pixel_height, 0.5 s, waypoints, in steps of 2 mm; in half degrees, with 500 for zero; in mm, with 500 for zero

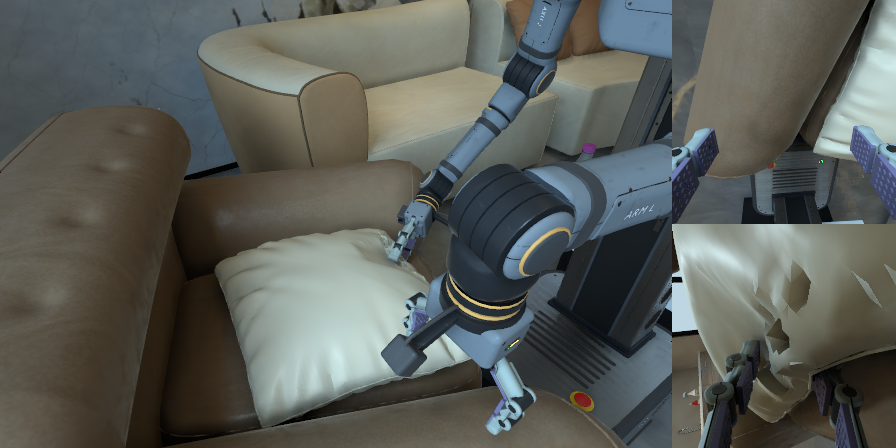R 125 611 727, -49 37 -79, 20 93 31, 42. L 117 401 276, -1 99 12, -57 -11 82, 106. Camera 1109, -1 58 82, 100 2 0

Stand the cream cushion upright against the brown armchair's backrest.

R400240275496495481490 L451378354
